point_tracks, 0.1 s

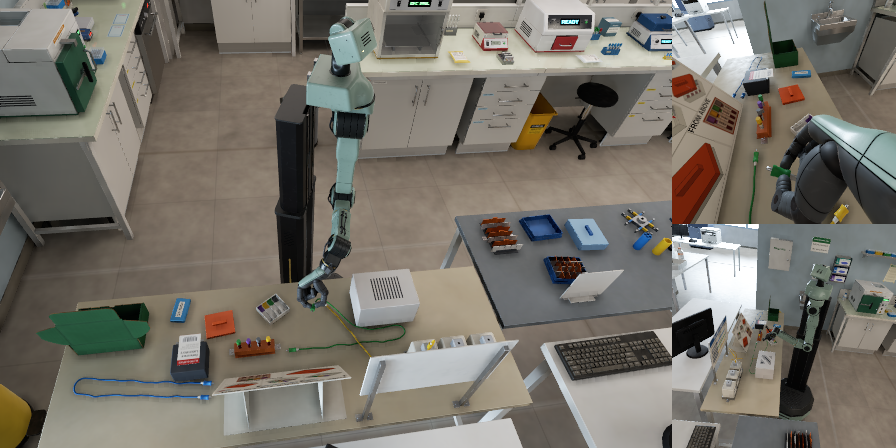R -87 316 1613, 10 98 18, -94 3 34, 2, tips 20 38 129, 25 64 132, 8 54 76, -14 52 68. Base. Camera 1571, 6 -66 -75
0: (308.5, 276.4, 1.592)
1: (314.7, 307.1, 1.609)
2: (309.2, 306.9, 1.617)
3: (0.020, 0.038, 0.129)
4: (0.025, 0.064, 0.132)
5: (0.008, 0.054, 0.076)
6: (-0.014, 0.052, 0.068)
base: (0.000, 0.000, 0.000)

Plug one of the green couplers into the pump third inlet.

0: (308.1, 271.2, 1.590)
1: (317.3, 301.2, 1.606)
2: (312.4, 301.7, 1.612)
3: (0.024, 0.055, 0.120)
4: (0.029, 0.044, 0.118)
5: (0.008, 0.054, 0.075)
